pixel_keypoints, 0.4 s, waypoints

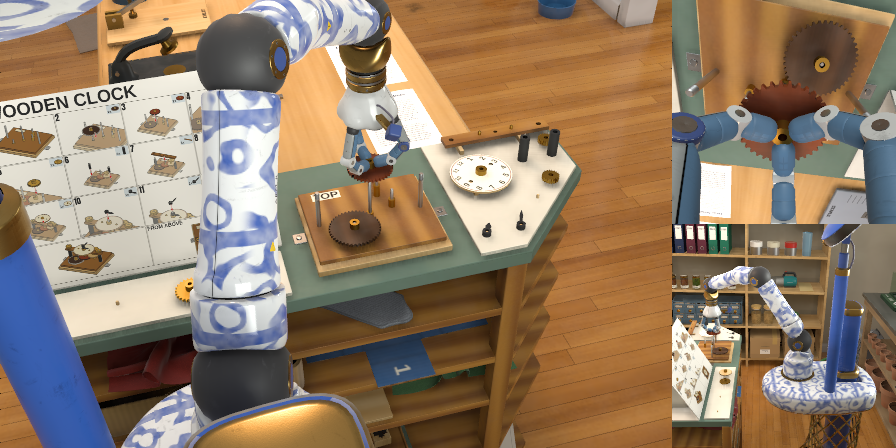R 53 -94 1252, 5 76 65, -99 -3 12, 11, tips 0 -15 132, 12 6 132, -11 6 132. Base. Camera 1788, -5 -76 -65

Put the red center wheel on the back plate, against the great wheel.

R529333512536426512524426511t500505497i495495496m505497497 B500500500
